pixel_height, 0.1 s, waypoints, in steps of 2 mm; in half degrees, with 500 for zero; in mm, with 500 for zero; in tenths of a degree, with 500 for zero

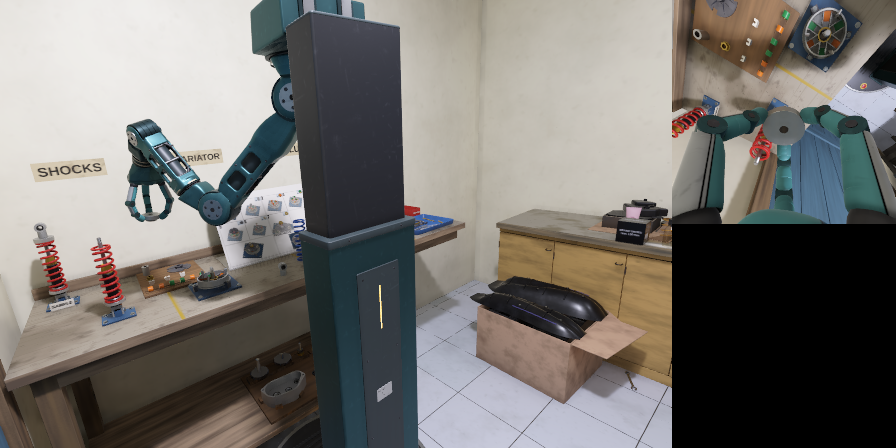R -559 174 954, -11 99 3, 58 9 -81, 44, tips 0 -30 152, 26 15 152, -26 15 152. Base. Camera 1233, -2 25 97, 100 8 0

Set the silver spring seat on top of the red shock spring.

R129215533500482496485t500516494i480489491m519489492 B500500500
